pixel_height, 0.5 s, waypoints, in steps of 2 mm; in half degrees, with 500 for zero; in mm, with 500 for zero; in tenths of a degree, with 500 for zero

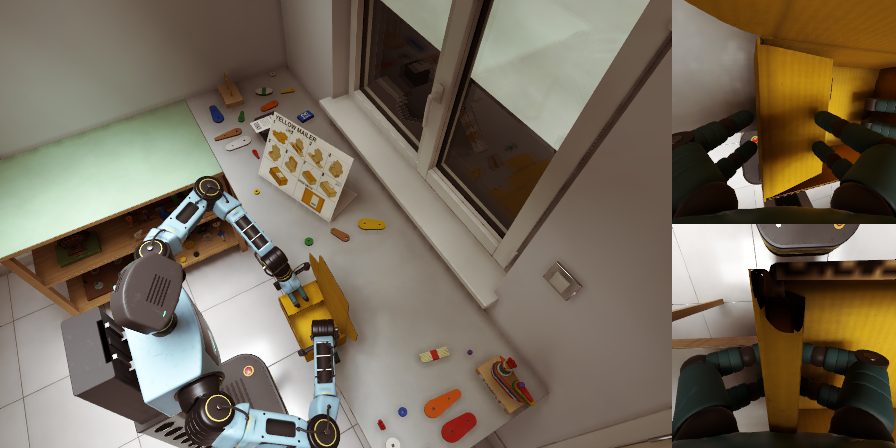R -39 1453 448, 0 100 1, -46 0 89, 4, tips 19 -11 106, 19 9 105, -19 9 105, -19 -10 105. L -133 1387 629, 30 94 -15, 44 -28 -85, 57, tips 19 36 118, 19 -37 119, -19 -37 119, -19 39 120. Base. Camera 2197, 0 83 56, 100 0 0

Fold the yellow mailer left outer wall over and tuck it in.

R324352368499500501496t500504497i500495497m500494497r500507497 L299297397508500503481t500490493i500509492m500501499r500489492 B500500500
